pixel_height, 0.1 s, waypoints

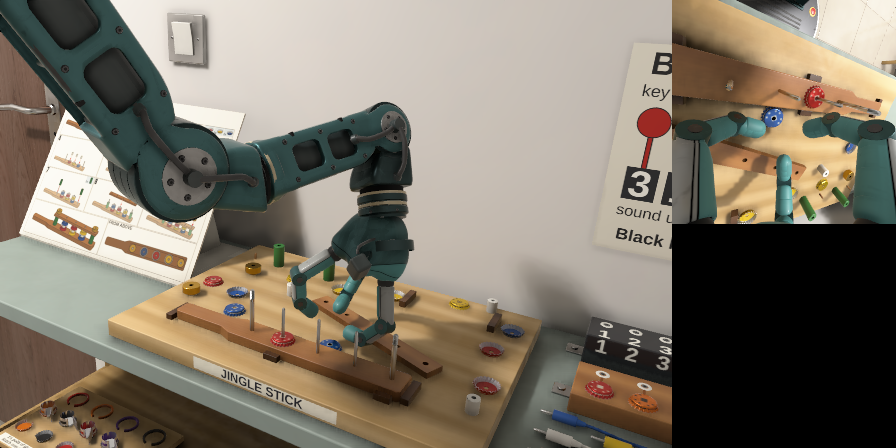R 12 358 655, -39 92 3, -65 -30 70, 46, tips 0 -31 136, 27 16 137, -27 15 136. Base. Camera 414, 2 33 95, 100 -5 0

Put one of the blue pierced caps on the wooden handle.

R330323053500500500500t500500500i500500500m500500500 B500500500
